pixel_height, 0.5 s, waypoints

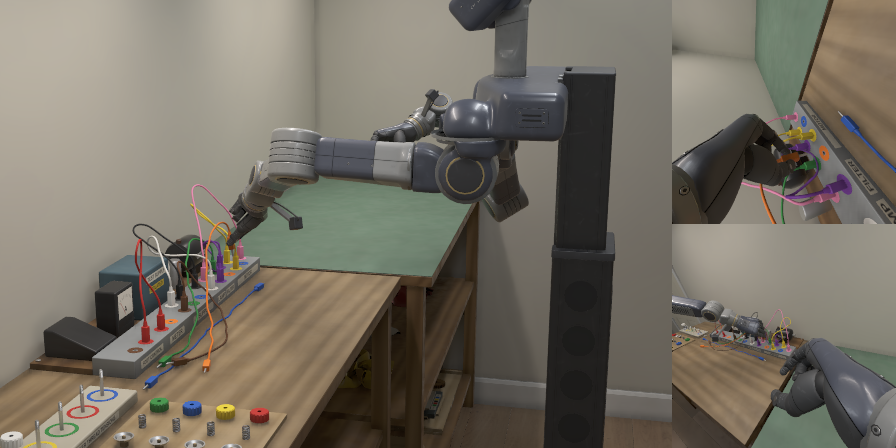R 110 439 2394, -17 69 -70, -98 -17 7, 14, tips 15 26 124, 15 67 126, 6 44 74, -10 41 66, -21 39 60. L -229 565 2179, -64 74 20, -29 0 -96, 1, tips 16 -35 124, 16 -57 126, 7 -45 63, -10 -43 56, -22 -42 51. Base. Camera 681, 0 24 97, 100 0 0

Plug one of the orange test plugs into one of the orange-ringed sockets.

R382164241500500500499t500500500i500500500m500500499r500500500l500500500 L230252084504514512499t500486496i502514495m500500501r500500500l500500500 B500500500
